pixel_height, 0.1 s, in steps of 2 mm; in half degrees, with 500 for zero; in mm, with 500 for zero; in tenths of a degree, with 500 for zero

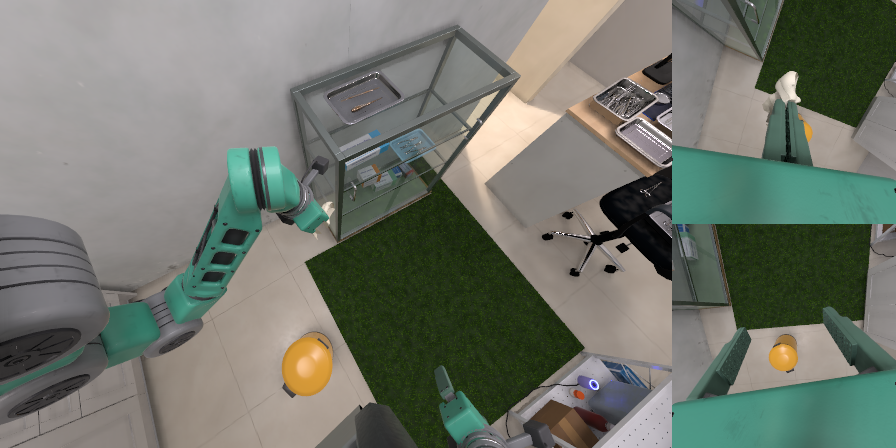R 250 545 -162, 27 94 21, 61 1 -80, 98. L -38 484 213, 27 94 21, 61 0 -79, 2. Base. Camera 1635, 0 93 36, 100 0 0

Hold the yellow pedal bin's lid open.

R460397545 L319213575500500500498 B441487500
